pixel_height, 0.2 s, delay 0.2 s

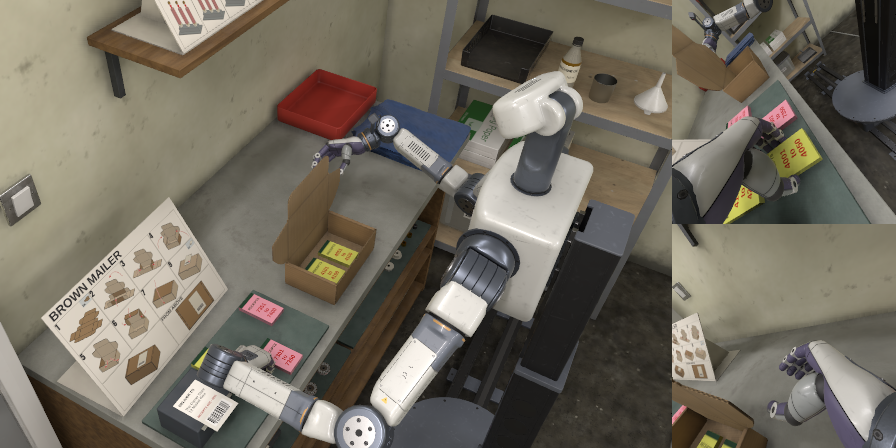R 34 1207 1465, -41 50 -76, -88 0 48, 48, tips 15 15 124, 21 78 126, 4 79 125, -13 79 121, -28 81 109. L -112 1319 830, -1 100 0, -49 0 -87, 51, tips 16 -18 124, 21 -84 125, 4 -84 125, -13 -84 122, -28 -82 110. Base. Camera 1346, 4 69 72, 100 -5 0

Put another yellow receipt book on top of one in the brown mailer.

R325171139500500500501t500500500i500500500m500500500r500500500l500500500 L257377048500500500485t501481496i500513499m500508499r500504499l500501500
